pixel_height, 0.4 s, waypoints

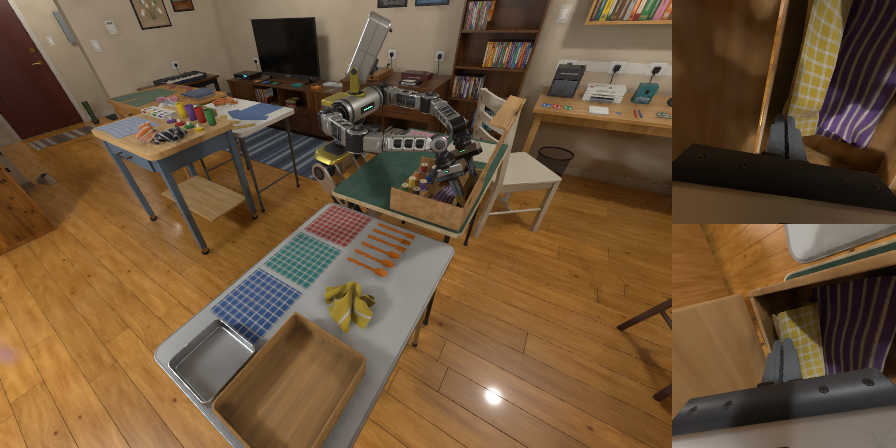R 427 612 888, 44 84 -31, -68 54 49, 2. L 527 614 1026, 33 83 -45, -69 54 49, 2. Base. Camera 728, -4 63 77, 100 7 0

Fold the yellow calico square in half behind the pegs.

R460196102499500500501 L473176100500500500501
